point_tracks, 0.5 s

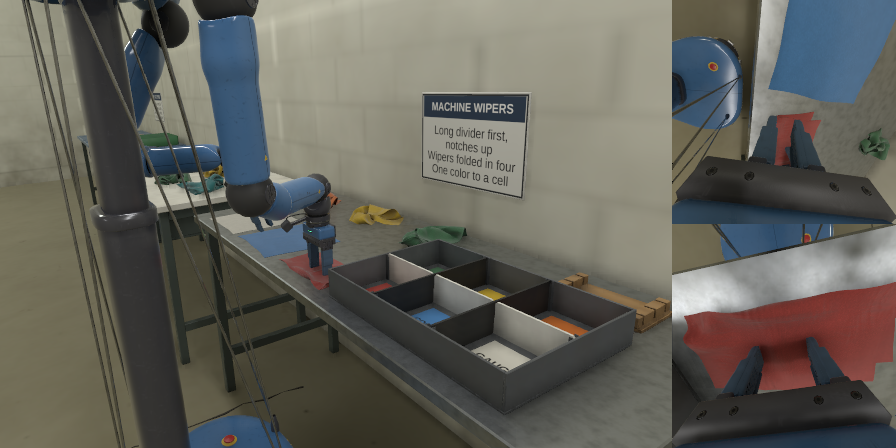R -42 118 1348, 5 96 29, -53 -22 82, 61. L -209 1 1418, 34 83 44, 78 -51 36, 22. Base. Camera 512, -5 -96 -29
0: (317.1, 224.1, 1.313)
1: (327.3, 270.0, 1.315)
2: (312.5, 261.3, 1.381)
10: (245.9, 187.7, 1.366)
11: (269.1, 219.7, 1.426)
12: (257.1, 227.0, 1.410)
base: (0.000, 0.000, 0.000)

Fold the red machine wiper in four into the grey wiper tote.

0: (317.1, 225.3, 1.313)
1: (326.2, 270.7, 1.319)
2: (313.2, 262.9, 1.377)
10: (246.0, 187.6, 1.366)
11: (269.2, 219.7, 1.426)
12: (257.3, 227.0, 1.411)
